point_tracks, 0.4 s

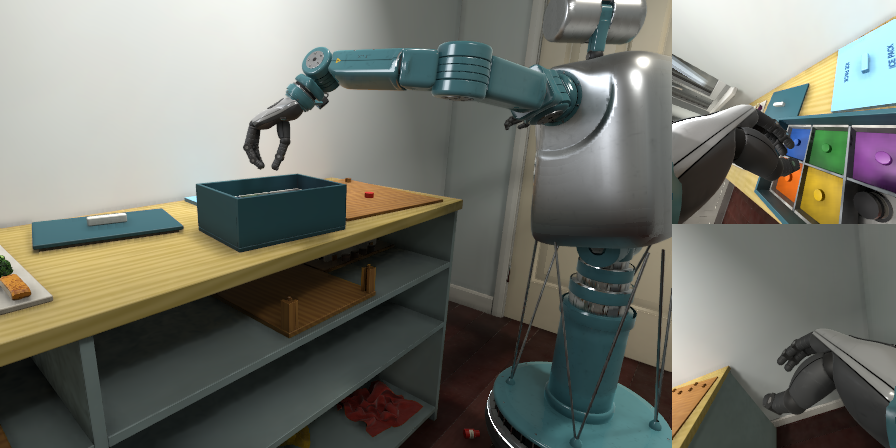R 669 -368 1608, -84 49 -24, -40 -25 88, 48, tips 15 15 124, 24 78 126, 6 78 125. L -144 -129 907, -7 99 12, 100 7 3, 15, tips 15 -32 125, 24 -62 125, 6 -62 125. Base. Camera 1068, 2 -96 -27
0: (536.5, 111.0, 1.636)
1: (520.3, 125.3, 1.578)
2: (506.4, 124.4, 1.638)
3: (0.015, 0.015, 0.124)
4: (0.024, 0.078, 0.126)
5: (0.006, 0.078, 0.125)
10: (269.9, 104.0, 0.893)
11: (275.1, 162.6, 0.907)
12: (258.6, 161.4, 0.906)
13: (0.015, -0.032, 0.125)
14: (0.024, -0.062, 0.125)
15: (0.006, -0.062, 0.125)
base: (0.000, 0.000, 0.000)

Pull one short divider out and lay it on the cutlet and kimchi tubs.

0: (536.5, 111.0, 1.636)
1: (520.4, 125.3, 1.578)
2: (506.4, 124.4, 1.638)
10: (260.2, 104.6, 0.883)
11: (267.6, 163.6, 0.909)
12: (250.8, 163.1, 0.897)
13: (0.016, -0.032, 0.125)
15: (0.006, -0.061, 0.126)
